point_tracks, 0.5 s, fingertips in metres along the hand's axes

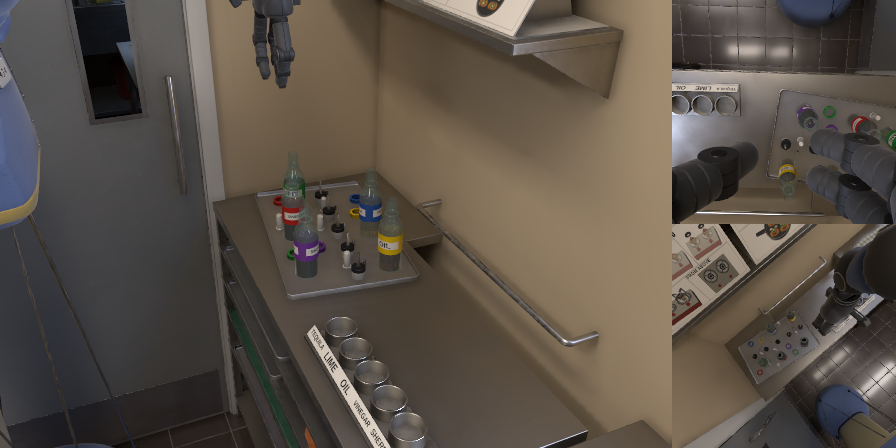R -113 -291 1263, 0 86 50, -35 -47 81, 37, tips 0 -31 176, 15 28 178, -15 28 178. Base. Camera 919, 0 -86 -50
0: (272.8, 6.1, 1.202)
1: (279.9, 75.0, 1.240)
2: (271.8, 66.6, 1.286)
3 thumb: (0.000, -0.031, 0.176)
4 index: (0.015, 0.028, 0.178)
5 middle: (-0.015, 0.028, 0.178)
base: (0.000, 0.000, 0.000)

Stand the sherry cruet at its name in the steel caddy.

0: (270.9, 5.0, 1.202)
1: (278.2, 74.0, 1.239)
2: (270.1, 65.6, 1.285)
3 thumb: (0.000, -0.030, 0.176)
4 index: (0.015, 0.029, 0.178)
5 middle: (-0.015, 0.029, 0.178)
base: (0.022, -0.007, 0.000)
